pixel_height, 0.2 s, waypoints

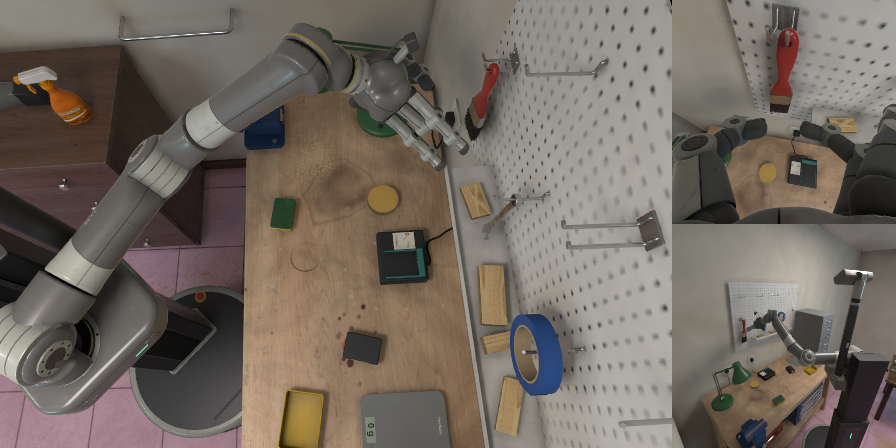R 156 716 499, 81 58 13, 19 -3 -98, 40, tips 0 -33 158, 30 125 157, 0 30 160, -30 121 160. Camera 1281, -3 94 34, 100 4 0

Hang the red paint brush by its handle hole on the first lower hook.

R433099565499500503499t500501501i500500500m500500500r500504496
